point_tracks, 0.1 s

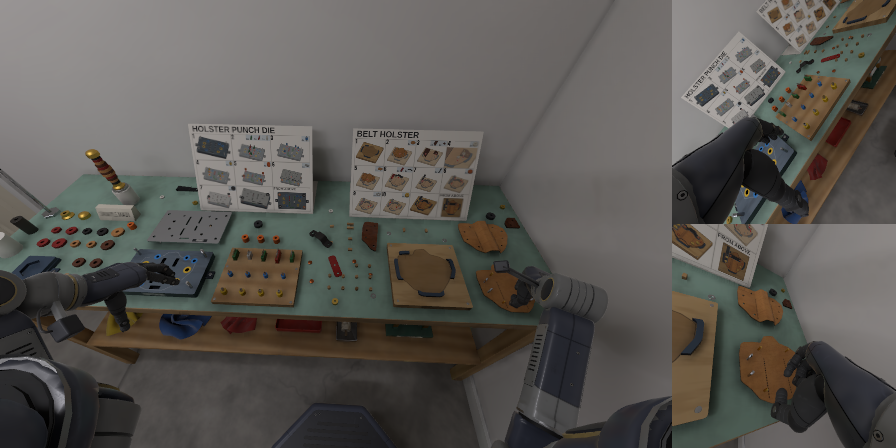R 459 182 643, 2 65 76, 61 -61 50, 9, tips 18 30 106, 18 64 107, 6 43 74, -10 40 66, -21 39 59. L -401 168 540, 0 67 75, -46 66 -59, 96, tips 15 12 123, 21 -106 124, 4 -106 125, -13 -107 122, -28 -104 102. Base. Head 3 48. Camera 666, 0 -67 -74
0: (542.2, 270.4, 0.552)
1: (512.4, 298.2, 0.636)
2: (515.3, 289.6, 0.650)
3: (0.018, 0.030, 0.106)
4: (0.018, 0.064, 0.107)
5: (0.006, 0.043, 0.074)
6: (-0.010, 0.040, 0.066)
7: (-0.021, 0.039, 0.059)
10: (112.5, 271.6, 0.451)
11: (123.7, 325.0, 0.506)
12: (172.0, 279.2, 0.575)
13: (0.015, 0.012, 0.123)
14: (0.021, -0.106, 0.124)
15: (0.004, -0.106, 0.125)
16: (-0.013, -0.107, 0.122)
17: (-0.028, -0.104, 0.102)
base: (0.000, 0.000, 0.000)
head: (0.052, 0.838)

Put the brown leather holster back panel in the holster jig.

0: (533.2, 279.9, 0.570)
1: (506.0, 303.3, 0.659)
2: (509.3, 294.6, 0.672)
6: (-0.010, 0.041, 0.066)
10: (112.3, 271.7, 0.451)
11: (123.6, 325.0, 0.506)
12: (171.9, 279.2, 0.575)
head: (0.054, 0.838)
